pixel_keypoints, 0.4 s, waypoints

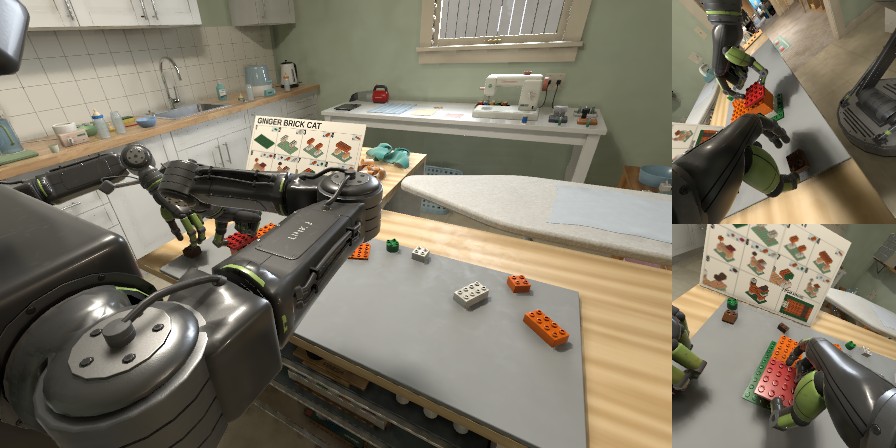R -224 32 744, -13 77 63, 67 -40 62, 35, tips 15 13 112, 15 81 115, 6 45 63, -11 43 56, -22 42 51. L -380 38 830, 9 86 50, -88 -17 44, 46, tips 15 -16 124, 24 -77 125, 6 -77 125, -10 -40 66, -21 -39 59. Base. Camera 490, -6 -86 -51

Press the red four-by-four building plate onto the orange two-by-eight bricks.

R399458500395526508410515495t500505499i501493499m500500500r500500500l500500500 L336457500345517498360523502t500500500i500499500m499500500r500500499l500500499 B500501501
